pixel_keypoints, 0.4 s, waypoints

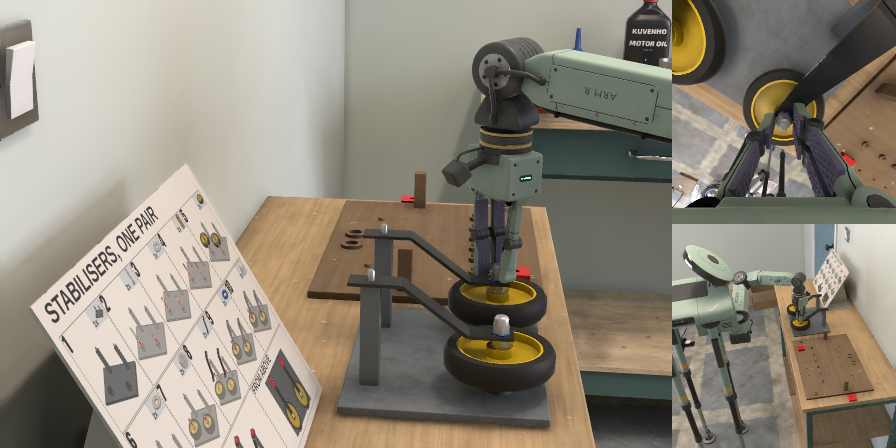R 204 49 1336, -1 95 30, -48 -27 84, 23. Base. Camera 551, 0 -95 -30

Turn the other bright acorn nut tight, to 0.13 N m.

R666419500668562505653553495 B500500500
